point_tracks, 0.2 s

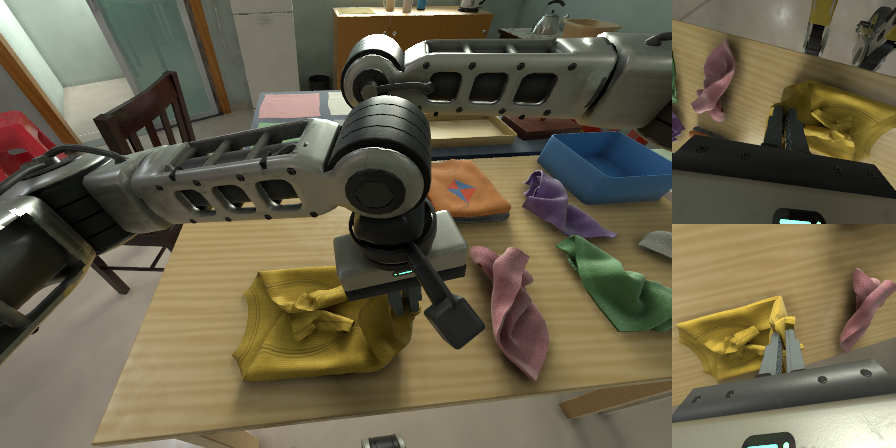R 75 -12 427, 17 68 72, 98 -18 -6, 7. L 83 94 324, 26 65 71, -96 25 12, 7. Base. Head -6 46. Camera 1234, 0 -70 -72
0: (377.6, 149.5, 0.341)
1: (373.5, 217.1, 0.428)
2: (390.5, 213.9, 0.426)
10: (393.6, 240.6, 0.238)
11: (392.9, 303.7, 0.325)
12: (415.1, 299.0, 0.322)
base: (0.000, 0.000, 0.000)
head: (-0.101, 0.798)

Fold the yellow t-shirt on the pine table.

0: (377.7, 149.6, 0.340)
1: (374.0, 217.1, 0.427)
2: (390.0, 214.1, 0.426)
10: (393.8, 241.0, 0.238)
11: (393.3, 304.1, 0.325)
12: (414.7, 299.6, 0.321)
